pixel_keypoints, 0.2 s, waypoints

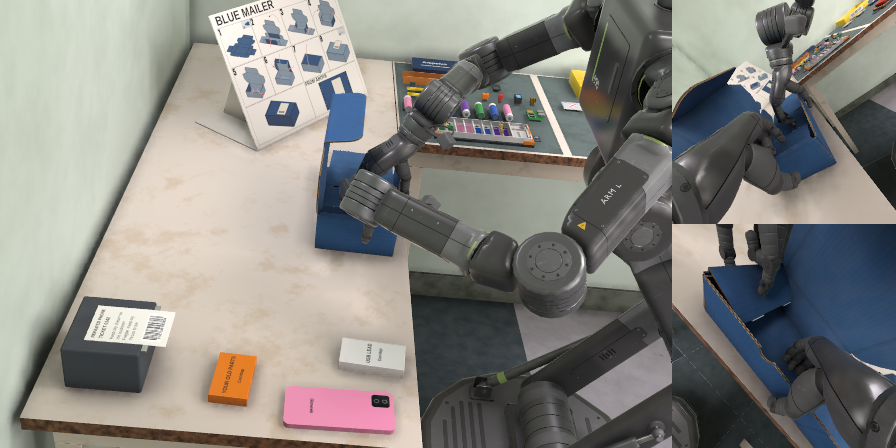R 96 -47 1645, -1 82 57, -96 15 -22, 56, tips 16 13 124, 20 88 124, 4 80 125, -12 79 121, -27 81 109. L 55 -5 1488, -8 60 80, -5 80 -60, 33, tips 15 -13 125, 15 -79 126, 6 -44 74, -10 -40 66, -21 -39 59. Base. Camera 1694, 9 -83 -55

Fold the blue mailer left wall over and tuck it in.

R548396505565468505533478507t500501500i502498501m500500500r500500500l500500500 L537426504529505506530473503t500500500i500501500m500500500r500500500l500500500 B500500500
